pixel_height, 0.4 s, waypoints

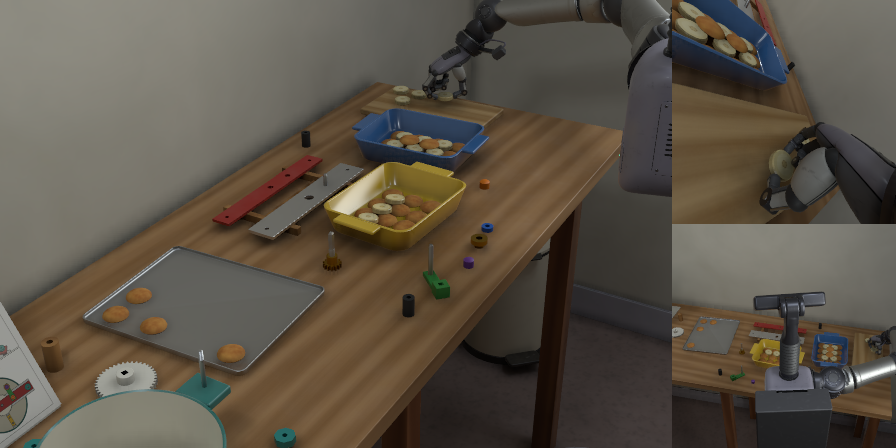R 209 794 1928, 0 100 0, -99 0 -11, 19, tips 13 16 91, 14 60 92, 6 36 60, -8 34 53. Base. Camera 822, -1 49 87, 100 3 0

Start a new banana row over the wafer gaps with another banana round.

R439083087500500500497t500502499i500499500m500500501r500500500
